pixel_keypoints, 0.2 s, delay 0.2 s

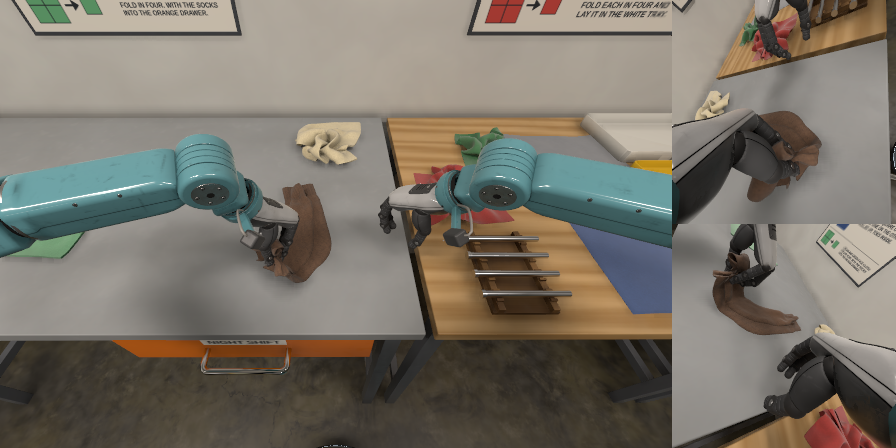R 124 20 548, 0 66 75, -70 -53 47, 40, tips 15 19 124, 21 74 125, 4 74 125. L -109 58 524, -16 78 60, -61 39 -68, 3, tips 14 -32 125, 21 -50 125, 5 -51 126. Base. Head 0 49. Camera 1317, 0 -66 -75

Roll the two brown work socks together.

R576443501577528499550500503t500501500i500500500m500500500 L458445563447534532452528528t507456477i496526485m500515492 B500500500
